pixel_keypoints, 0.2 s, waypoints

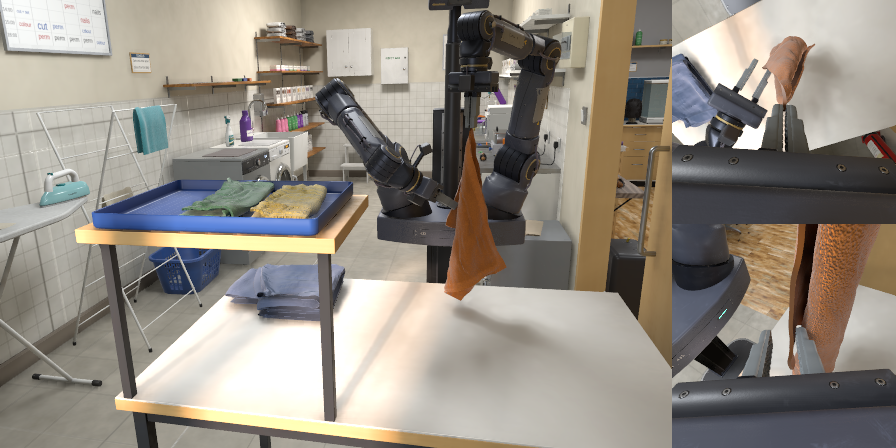R 295 -55 1396, 81 41 43, 36 24 -90, 25. L 332 -248 1314, 1 97 24, 77 15 -63, 2. Base. Camera 1415, -3 -96 -27

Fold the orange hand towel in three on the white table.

R577445504 L636273500638348498628348502
